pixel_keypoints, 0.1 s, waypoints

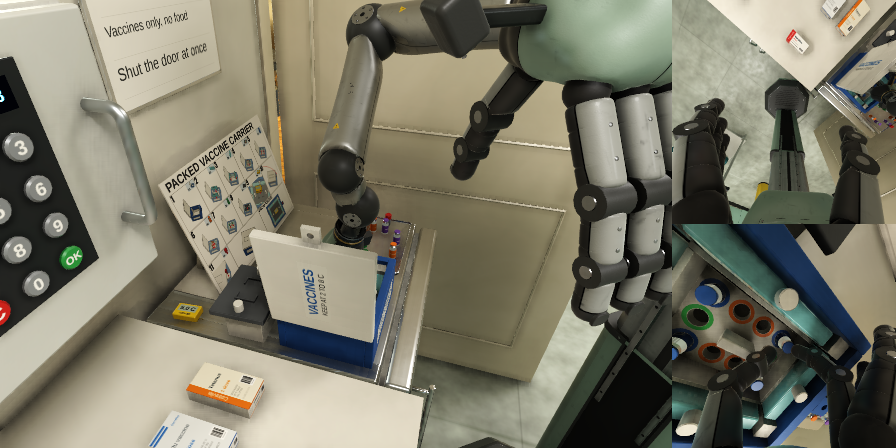R -1 115 872, -17 63 76, -46 -73 50, 16, tips 0 -18 145, 23 97 133, 0 16 147, -23 92 137. L 126 -9 260, 0 82 57, -31 -54 78, 126, tips 0 76 145, 23 -74 147, 0 -74 147, -23 -74 147. Base. Camera 665, 1 -82 -57

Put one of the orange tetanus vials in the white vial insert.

R509529500503588498495565502t500499500i500503497m500503500r500508494 L761165497628408498790588497 B500500500
